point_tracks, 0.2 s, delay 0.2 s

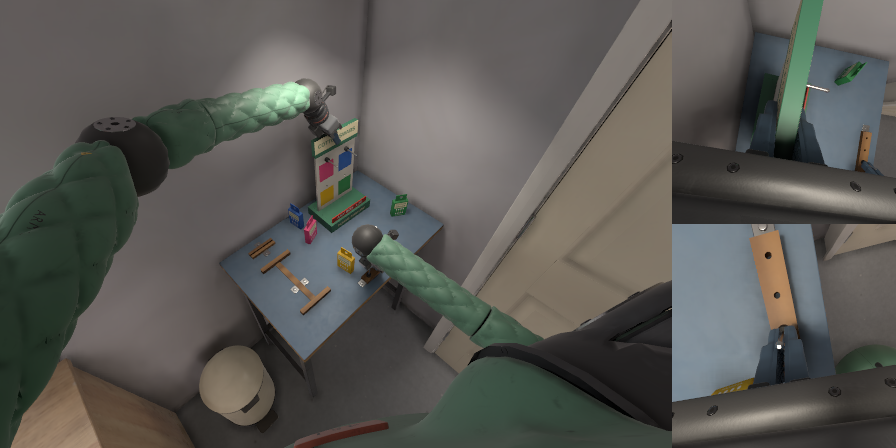R 134 139 1031, 22 45 86, 70 54 -46, 4. L -5 -280 1012, 36 31 88, 68 56 -48, 15. Base. Head -23 49. Camera 1694, 0 -65 -76
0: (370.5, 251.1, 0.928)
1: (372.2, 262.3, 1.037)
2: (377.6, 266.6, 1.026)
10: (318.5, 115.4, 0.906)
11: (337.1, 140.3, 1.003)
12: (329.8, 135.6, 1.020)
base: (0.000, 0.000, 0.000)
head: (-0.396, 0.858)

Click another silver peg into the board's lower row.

0: (371.5, 244.6, 0.920)
1: (372.0, 254.9, 1.031)
2: (376.3, 259.0, 1.023)
10: (318.7, 117.8, 0.913)
11: (335.6, 141.3, 1.013)
12: (331.5, 138.7, 1.023)
